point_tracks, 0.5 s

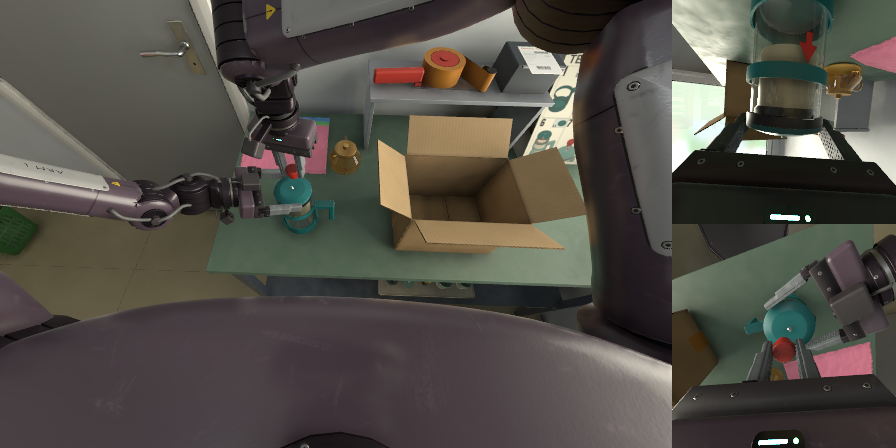R -93 -116 525, 0 46 89, -97 -21 12, 28. L -107 -80 586, 90 -10 43, -31 -85 43, 90. Base. Camera 1431, 0 -46 -89
0: (280.1, 122.3, 0.419)
1: (302.2, 170.9, 0.522)
2: (280.8, 166.6, 0.528)
10: (236.5, 191.6, 0.534)
11: (285.3, 171.9, 0.610)
12: (295.7, 208.2, 0.563)
base: (0.000, 0.000, 0.000)

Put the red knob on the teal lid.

0: (277.3, 133.7, 0.437)
1: (297.4, 177.5, 0.542)
2: (280.0, 174.6, 0.546)
10: (236.6, 191.5, 0.534)
11: (285.7, 173.3, 0.608)
12: (295.3, 206.6, 0.565)
